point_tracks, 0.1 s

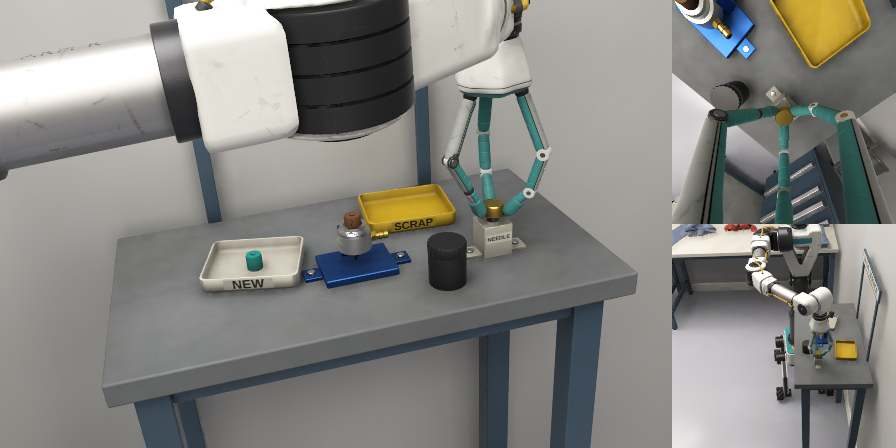R 189 -23 857, 9 89 45, 86 -30 41, 22, tips 0 -17 198, 14 9 199, -16 10 199. Camera 1294, -9 -89 -45
0: (491.8, 108.1, 0.803)
1: (477.8, 208.7, 0.848)
2: (504.6, 198.7, 0.866)
3: (0.000, -0.017, 0.198)
4: (0.014, 0.009, 0.199)
5: (-0.016, 0.010, 0.199)

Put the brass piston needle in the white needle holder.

0: (491.3, 114.5, 0.807)
1: (482.0, 212.5, 0.855)
2: (499.4, 206.0, 0.866)
3: (0.000, -0.010, 0.196)
4: (0.004, 0.004, 0.195)
5: (-0.006, 0.004, 0.195)
